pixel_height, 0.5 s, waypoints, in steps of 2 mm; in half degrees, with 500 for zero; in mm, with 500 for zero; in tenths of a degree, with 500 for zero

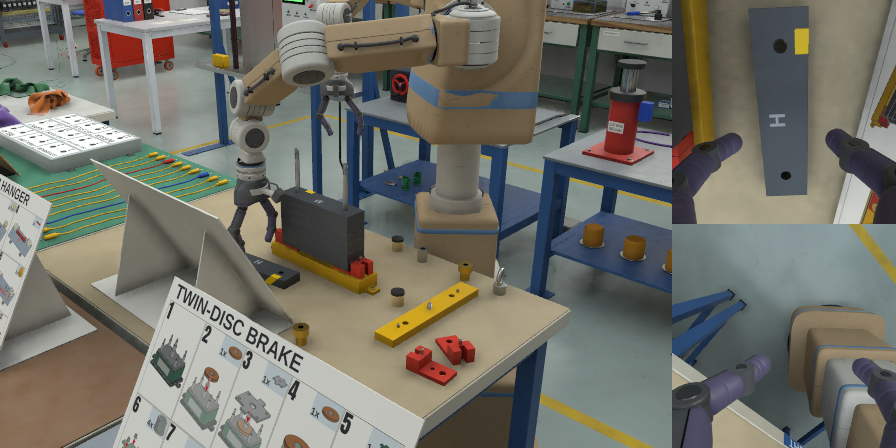R -1 565 1923, 0 100 0, 100 0 -6, 64, tips 0 -19 146, 0 62 147. L -176 641 1359, -1 100 -1, -61 -1 -79, 65, tips 0 41 146, 0 -41 147. Base. Camera 1510, 0 40 91, 100 1 0

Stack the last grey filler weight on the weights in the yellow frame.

R336129473500500500500t500500499i500500500 L256262410501500499499i500500500 B500500500
